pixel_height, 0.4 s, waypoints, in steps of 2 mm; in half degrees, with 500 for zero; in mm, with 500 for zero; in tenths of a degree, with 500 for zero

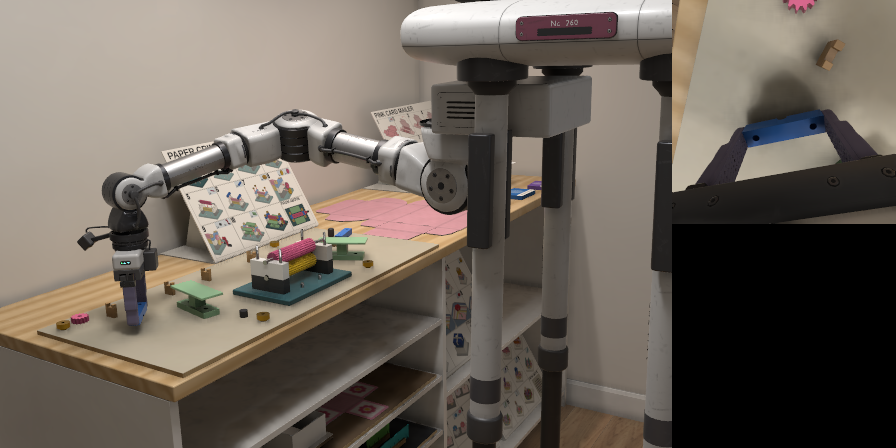R -390 480 1378, 0 100 0, -7 0 100, 83. Base. Camera 1381, -1 23 97, 100 4 0

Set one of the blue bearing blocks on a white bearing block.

R168275477500475500490 B500500500
